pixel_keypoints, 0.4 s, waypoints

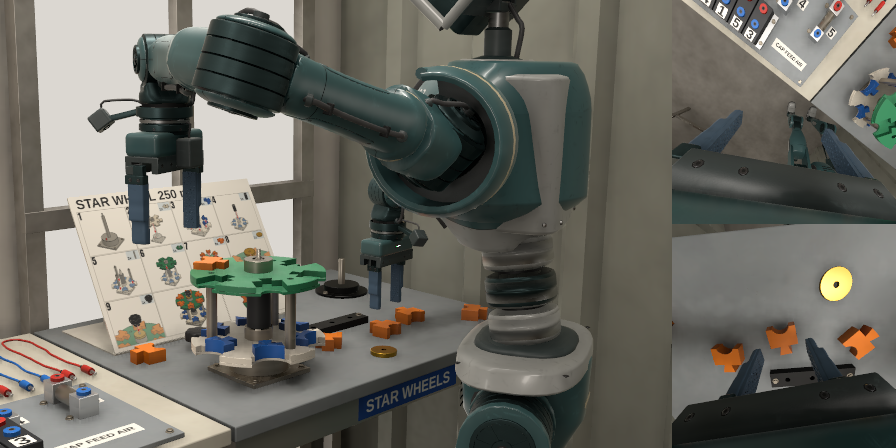R 95 143 1744, -2 98 18, -61 13 -79, 59. L -214 3 1160, -1 98 18, 36 -16 92, 110. Base. Camera 527, 1 -98 -18

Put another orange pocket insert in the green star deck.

R550553505560637505537650505 L330361500 B500500500
